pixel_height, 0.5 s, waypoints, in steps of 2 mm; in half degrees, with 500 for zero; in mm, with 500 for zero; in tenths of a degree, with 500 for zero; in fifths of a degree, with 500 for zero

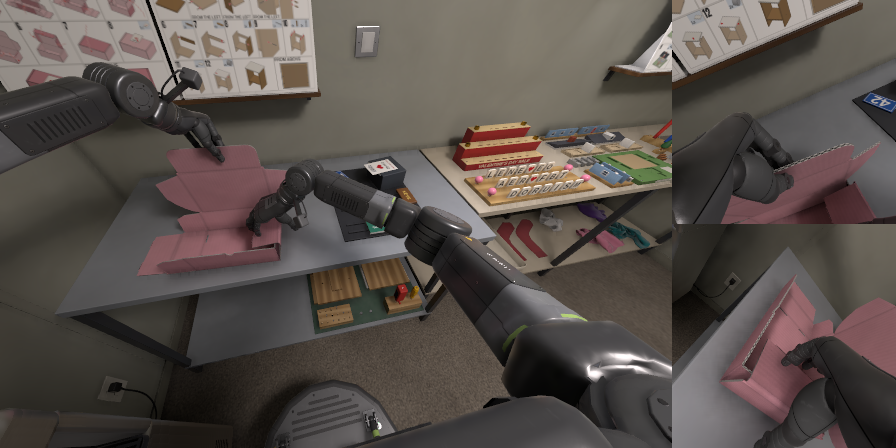R -174 492 435, -3 98 21, -99 0 -15, 96, tips 15 -12 123, 21 94 127, 4 106 125, -12 107 121, -28 103 103. L -288 300 527, 33 94 7, 20 1 -98, 0, tips 9 -35 124, 21 -45 124, 5 -49 123, -12 -49 123, -27 -49 109. Base. Head -12 44. Camera 1381, 1 73 68, 100 -1 0

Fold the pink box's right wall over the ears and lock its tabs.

R275218445500500500500t500500500i499505498m500500500r500499500l500501499 L223154539500500500500t503462481i497526484m500502499r501506497l501502499 B500500500
